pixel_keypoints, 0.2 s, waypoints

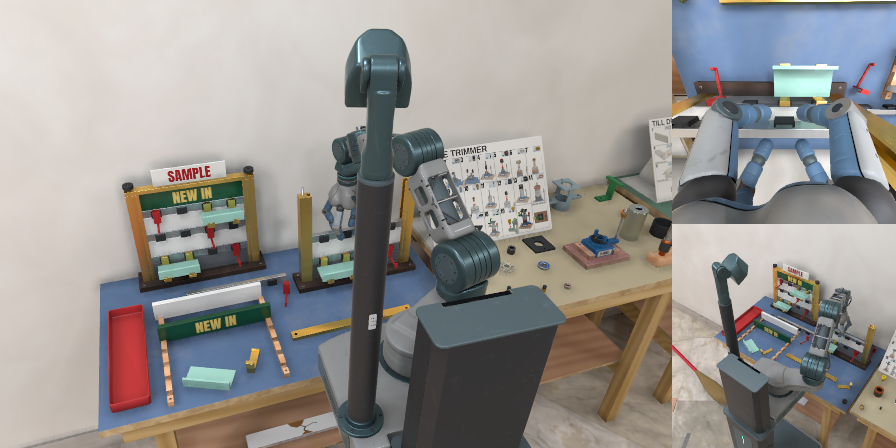R 30 14 1643, -1 83 55, -90 -25 36, 53, tips 0 -36 157, 36 0 157, 0 36 157, -36 0 158. Base. Camera 1096, 2 -83 -55

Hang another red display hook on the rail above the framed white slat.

R514427503519485500507475504t500511500i488500500m500489500r512500500 B500500500
